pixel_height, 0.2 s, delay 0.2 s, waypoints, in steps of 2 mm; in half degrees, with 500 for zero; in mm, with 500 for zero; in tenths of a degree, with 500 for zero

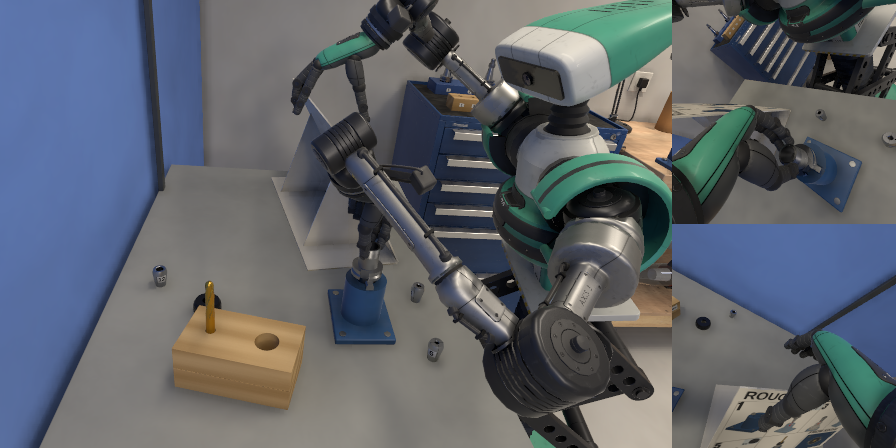R 19 241 806, 0 100 0, -100 0 9, 96, tips 15 -12 123, 21 106 124, 4 106 125, -13 107 122, -28 104 102. L 101 394 635, 3 100 1, -48 2 -88, 23, tips 15 -24 124, 24 -62 126, 7 -62 126, -10 -43 56, -22 -42 51. Base. Camera 1392, 6 50 87, 99 -11 0

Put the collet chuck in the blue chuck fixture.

R330111576 L370243500500486500485t502474492i497512496m499511495r500500500l500500500
